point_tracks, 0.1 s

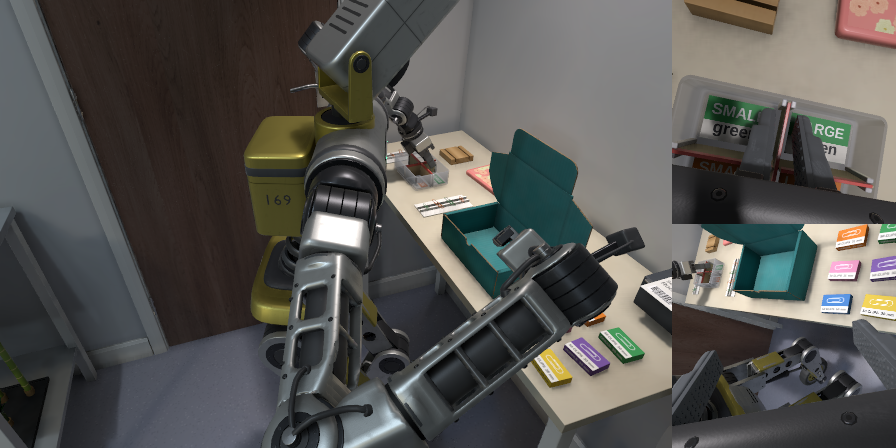R 271 66 640, 24 5 97, 65 73 -20, 110. L 287 -190 1421, 51 60 61, 30 54 -78, 16. Base. Camera 720, -4 -82 -58
0: (549.7, 276.5, 0.523)
1: (497.9, 236.3, 0.653)
2: (567.2, 307.5, 0.627)
10: (412.6, 132.8, 1.347)
11: (431.5, 163.6, 1.407)
12: (426.1, 158.4, 1.435)
base: (0.000, 0.000, 0.000)

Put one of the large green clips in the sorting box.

0: (549.6, 276.6, 0.523)
1: (497.8, 236.4, 0.653)
2: (567.1, 307.7, 0.627)
10: (413.0, 125.4, 1.334)
11: (432.0, 156.8, 1.394)
12: (426.5, 151.7, 1.422)
